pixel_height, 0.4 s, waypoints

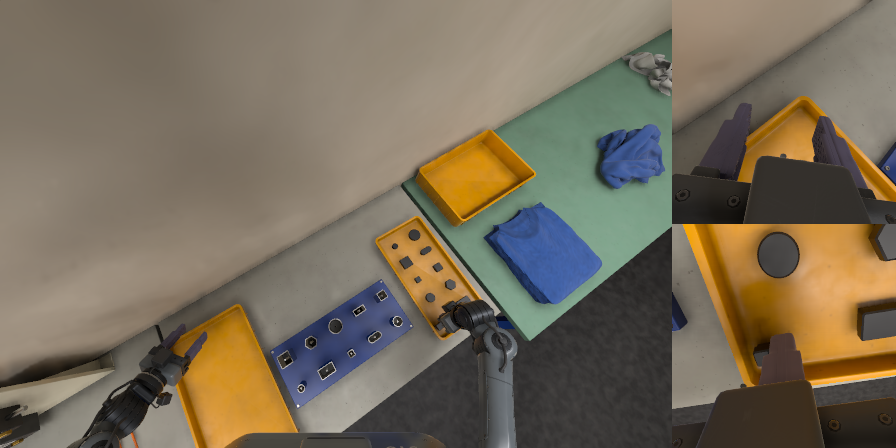R 361 925 23, 0 100 0, 86 0 52, 0. L -406 800 -23, 25 62 75, 95 0 -31, 59. Base. Head 0 69. Camera 971, 0 93 36, 100 0 0

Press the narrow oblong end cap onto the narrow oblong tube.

R446317064501465500546 L191333170500500500500 B500500500
